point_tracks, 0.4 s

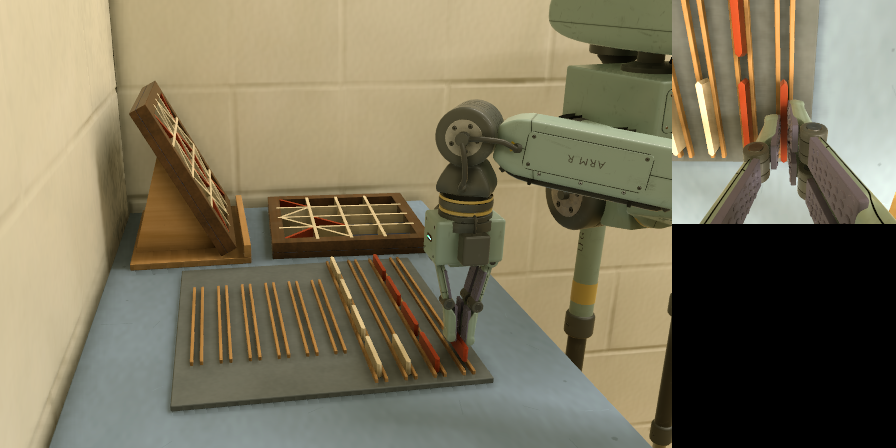R 152 128 906, -1 95 32, 99 -5 16, 5. Base. Camera 1281, 0 -95 -32
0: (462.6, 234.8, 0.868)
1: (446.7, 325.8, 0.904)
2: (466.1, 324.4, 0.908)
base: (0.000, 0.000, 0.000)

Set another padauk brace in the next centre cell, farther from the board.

0: (438.7, 189.6, 0.917)
1: (426.7, 277.5, 0.954)
2: (441.7, 277.2, 0.955)
